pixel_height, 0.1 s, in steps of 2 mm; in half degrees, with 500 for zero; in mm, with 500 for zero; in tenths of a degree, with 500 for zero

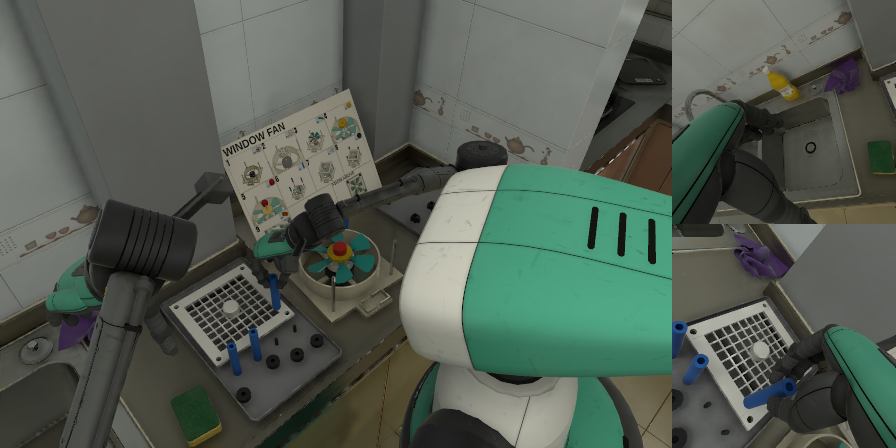R -119 780 662, 0 100 -1, -93 0 37, 10, tips 15 34 125, 24 59 125, 6 60 125, -10 41 58, -21 41 53. L -229 472 339, 0 100 0, 87 0 -49, 96, tips 15 12 123, 21 -106 124, 4 -106 125, -13 -107 122, -28 -104 102. Base. Camera 1719, 0 69 73, 100 -1 0

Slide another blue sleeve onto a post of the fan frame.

R274256483500500500490t501508498i499496499m500496498r499500500l501500500 L128322623 B500500500
